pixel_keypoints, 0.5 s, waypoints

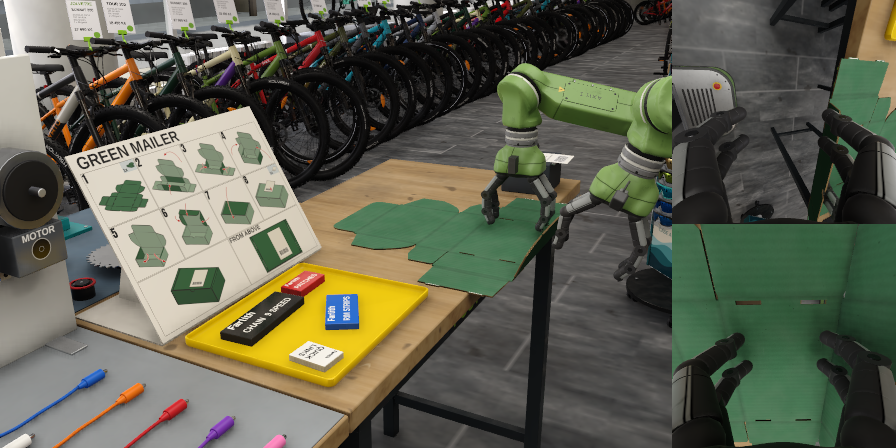R 357 -12 1402, 4 94 33, 86 14 -50, 84, tips 18 -52 147, 18 48 147, -18 48 147, -18 -47 147. L 401 45 1115, -26 84 48, -82 -46 35, 84, tips 18 50 147, 18 -50 146, -18 -50 147, -18 51 147. Base. Camera 1341, -4 -94 -34

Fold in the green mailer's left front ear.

R681411502652494503705505501t500501499i500502500m500503500r500497500 L781466508716540509782588506t500500500i500499501m500500501r500500500 B501500500
